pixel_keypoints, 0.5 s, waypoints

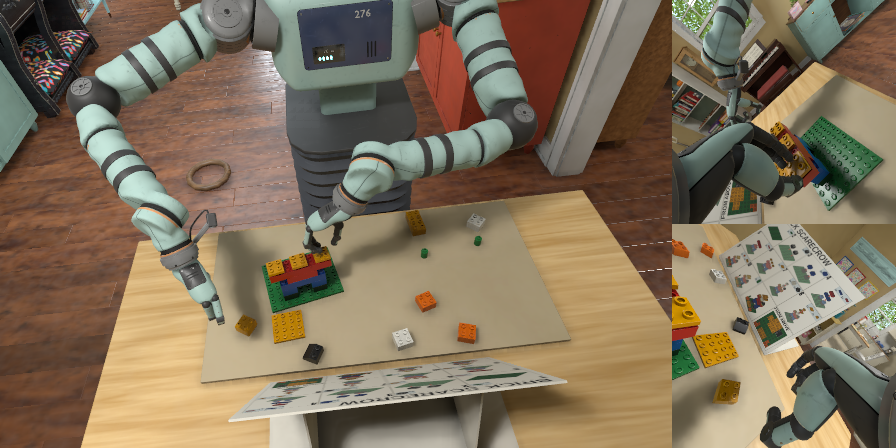R -226 161 818, 8 66 74, 50 62 -60, 28, tips 12 11 90, 13 67 91, 5 37 62. L -20 39 865, 8 66 74, 95 -27 14, 19, tips 13 -23 104, 17 -55 105, 4 -55 105. Base. Camera 1594, -8 -66 -75

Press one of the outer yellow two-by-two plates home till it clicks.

R360570500376610502385642498t500500500i500500500m500500500 L482468507496527506482535507t500496499i500506499m500504499 B500500500
